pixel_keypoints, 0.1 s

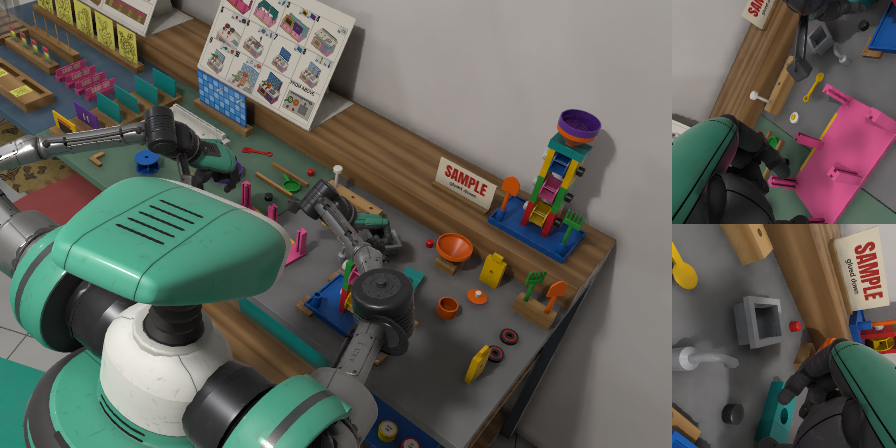R 79 74 1436, 29 88 37, 63 -47 62, 19, tips 15 23 124, 15 70 125, 6 43 74, -10 40 66, -21 39 60. L -240 -68 1341, -21 54 82, -89 23 -38, 21, tips 15 -22 125, 16 -72 126, 7 -43 74, -10 -40 66, -22 -39 60. Base. Camera 1079, 10 -73 -67

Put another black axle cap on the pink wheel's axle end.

R520477501529559499542544502t500500500i500500500m500500500r500500499l500500500 L383392500371451501388446499t500500500i500500500m500500500r500499499l501500499 B500500500
